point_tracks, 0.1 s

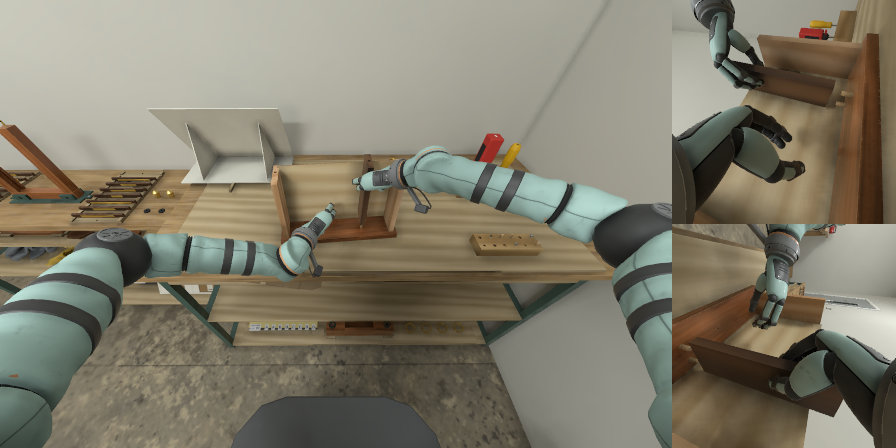R 82 -101 623, -7 -6 100, -100 3 -7, 9, tips 13 30 104, 18 50 105, 3 51 105. L -32 -19 678, 1 -20 98, -62 77 16, 30, tips 13 -18 104, 18 -60 106, 4 -60 106. Base. Head 0 42. Camera 579, 0 -69 -73
0: (376.8, 179.6, 0.503)
1: (370.8, 185.2, 0.624)
2: (360.3, 185.4, 0.622)
3: (0.013, 0.030, 0.104)
4: (0.018, 0.050, 0.105)
5: (0.003, 0.051, 0.105)
10: (320.9, 225.0, 0.561)
11: (318.7, 222.9, 0.682)
12: (329.1, 209.8, 0.674)
13: (0.013, -0.018, 0.104)
14: (0.018, -0.060, 0.106)
15: (0.004, -0.060, 0.106)
base: (0.000, 0.000, 0.000)
head: (-0.001, 0.732)

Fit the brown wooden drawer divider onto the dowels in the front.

0: (376.4, 180.0, 0.506)
1: (368.9, 185.6, 0.626)
2: (361.6, 185.8, 0.625)
3: (0.017, 0.063, 0.086)
4: (0.016, 0.026, 0.093)
5: (0.004, 0.039, 0.099)
10: (321.0, 225.2, 0.560)
11: (318.8, 223.0, 0.682)
12: (329.2, 210.0, 0.673)
13: (0.012, -0.018, 0.105)
15: (0.004, -0.061, 0.106)
